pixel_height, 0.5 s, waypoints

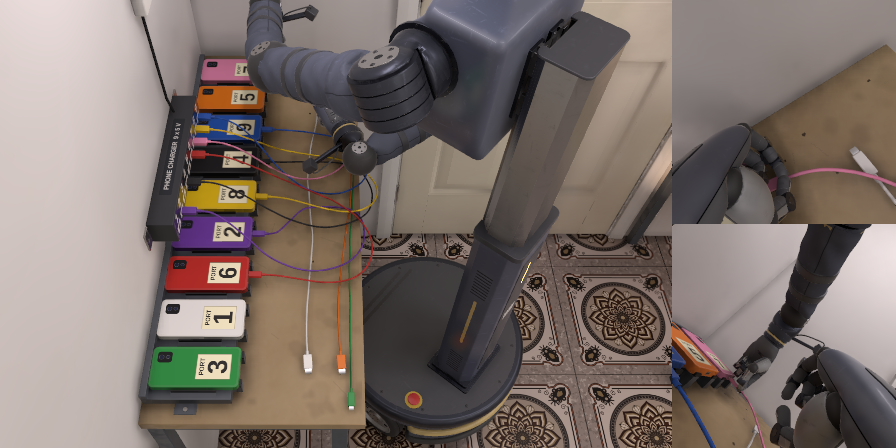R -46 1062 1091, -25 58 77, -34 -80 49, 0, tips 17 36 106, 18 58 108, 7 43 74, -10 40 66, -21 39 60. L -136 1123 1249, 6 93 -37, 10 -37 -92, 0, tips 18 -42 107, 19 -53 108, 7 -46 62, -10 -43 55, -22 -42 50. Base. Camera 1144, 0 82 58, 100 0 0

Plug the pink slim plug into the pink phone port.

R314101082500500500499t500499500i500500499m500500500r500500499l500500500 L274074021500499500500t505472475i507526476m500500499r500500500l500499499 B500500500
